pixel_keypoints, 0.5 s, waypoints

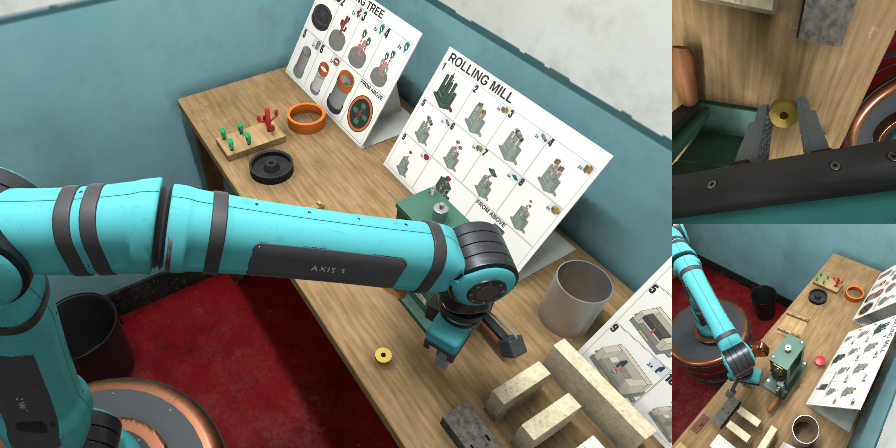R 175 201 794, 1 68 73, -60 59 -54, 26. Camera 800, 0 -68 -73

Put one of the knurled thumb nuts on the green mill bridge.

R631465391617547397615562411
